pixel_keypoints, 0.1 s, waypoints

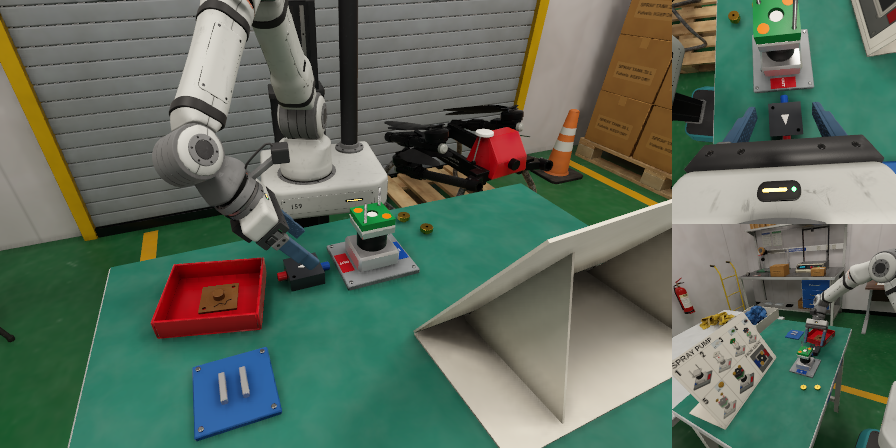R -54 34 633, 60 54 59, 32 52 -80, 80. Camera 445, -3 -83 -55

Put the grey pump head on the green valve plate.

R411469503457507502472559502
